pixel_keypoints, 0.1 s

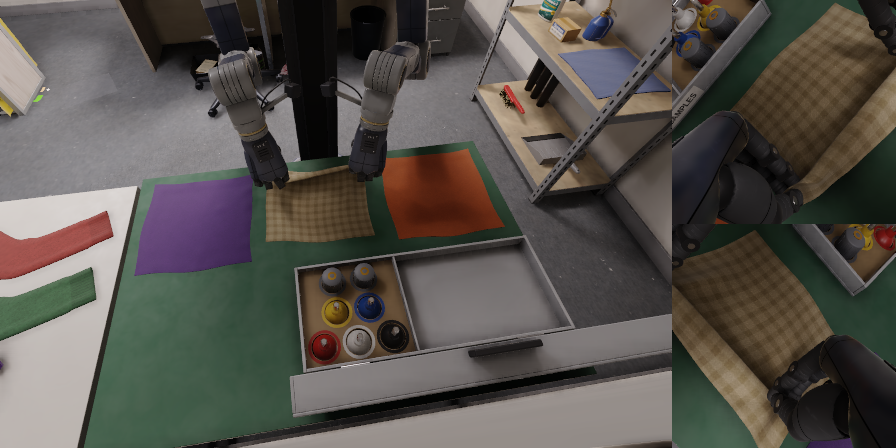R -135 -113 766, -5 22 98, 41 89 -18, 0, tips 19 52 120, 23 56 127, 8 50 126, -12 47 122, -28 49 109. L 48 -127 775, -4 23 97, 17 -96 23, 0, tips 16 -32 123, 20 -46 124, 3 -46 125, -12 -47 122, -27 -49 110. Base. Camera 638, -1 -54 -84

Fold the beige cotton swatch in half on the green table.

R435391515441417513444428513t502528480i496471485m497488493r500500500l500500500 L523382515518408515517423513t502482494i500511495m502505497r500499500l500500500 B500500500
